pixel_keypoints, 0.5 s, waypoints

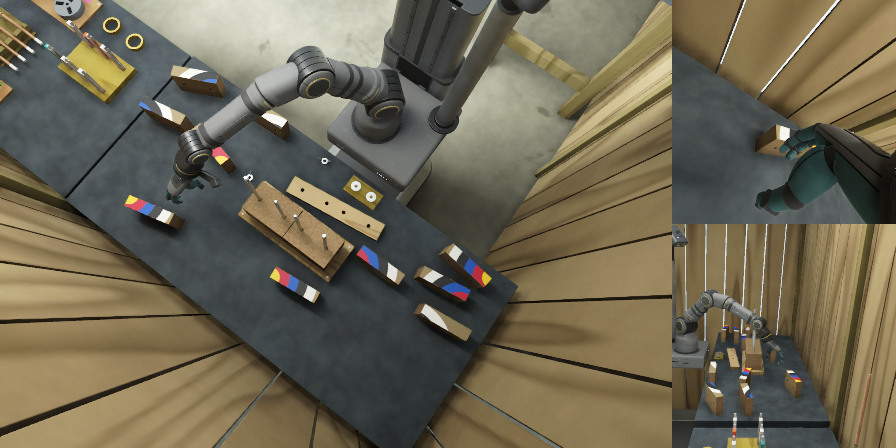R -395 -84 1191, 6 15 99, -86 51 -2, 55, tips 13 6 105, 18 73 105, 3 73 105. Base. Camera 1296, 0 -19 -98

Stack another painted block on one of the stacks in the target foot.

R329477521330457513314491502t500500500i500500500m500499500 B500500500
